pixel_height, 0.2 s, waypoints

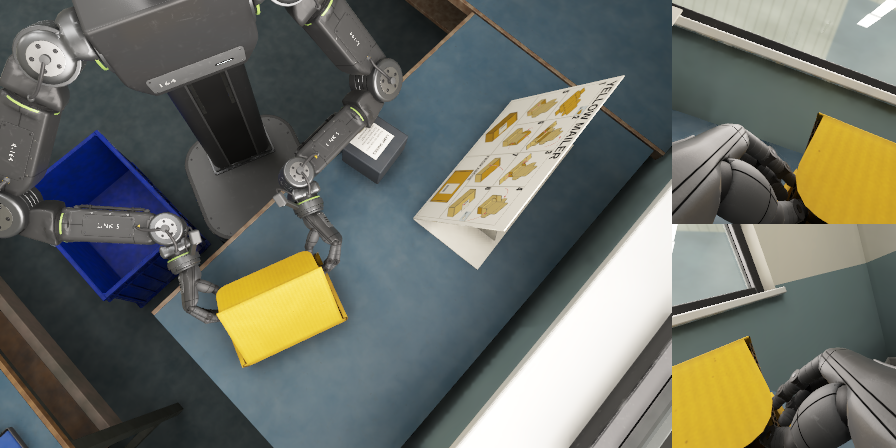R -219 930 69, 81 42 -40, -36 -17 -92, 12, tips 14 24 105, 18 53 107, 4 44 105, -10 41 103, -23 43 92. L -30 930 157, -22 42 -88, -93 18 32, 11, tips 15 -26 104, 17 -53 107, 3 -46 105, -11 -41 102, -23 -43 92. Base. Camera 1045, 1 96 26, 100 -1 0

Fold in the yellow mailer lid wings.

R226310113500499500488t500513496i499488496m500498499r500500500l500501500 L317268113501501500489t500491498i500511497m500500499r500499500l500500500 B500500500
